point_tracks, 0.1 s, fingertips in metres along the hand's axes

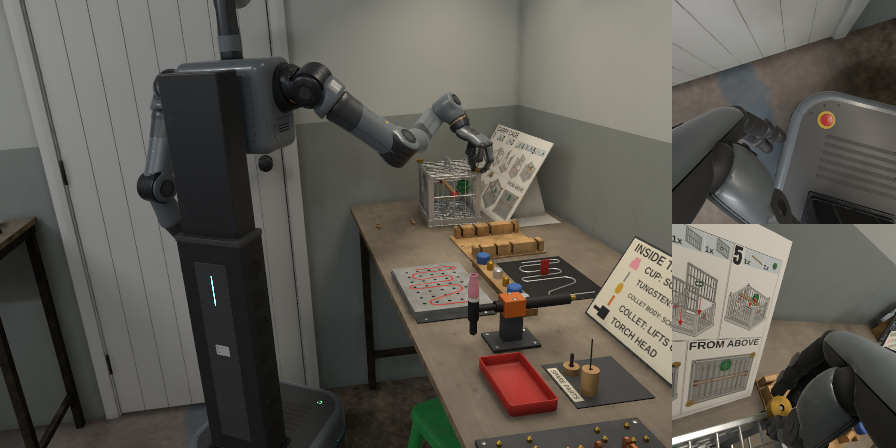R 462 -183 1756, 7 94 32, 73 17 -66, 18, tips 15 28 124, 25 63 125, 6 63 125, -14 43 56. L -396 346 1864, 47 79 -40, 18 -52 -83, 96, tips 17 13 122, 29 -106 123, 6 -107 125, -18 -107 121. Base. Camera 1440, -7 -94 -32
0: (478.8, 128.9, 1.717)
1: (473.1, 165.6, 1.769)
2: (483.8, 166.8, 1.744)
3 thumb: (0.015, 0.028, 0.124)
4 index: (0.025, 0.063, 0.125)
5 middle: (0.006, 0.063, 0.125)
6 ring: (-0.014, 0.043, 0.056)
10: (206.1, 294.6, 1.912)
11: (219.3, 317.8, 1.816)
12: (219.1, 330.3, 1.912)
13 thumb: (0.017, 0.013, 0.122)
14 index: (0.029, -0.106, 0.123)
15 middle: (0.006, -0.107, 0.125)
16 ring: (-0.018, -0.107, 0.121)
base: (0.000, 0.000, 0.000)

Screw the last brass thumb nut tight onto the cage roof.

0: (478.5, 128.7, 1.716)
1: (472.1, 165.6, 1.766)
2: (484.2, 166.4, 1.745)
3 thumb: (0.015, 0.027, 0.123)
4 index: (0.025, 0.065, 0.124)
5 middle: (0.006, 0.064, 0.124)
6 ring: (-0.013, 0.042, 0.056)
10: (206.0, 294.6, 1.911)
11: (219.1, 317.8, 1.815)
12: (219.0, 330.4, 1.912)
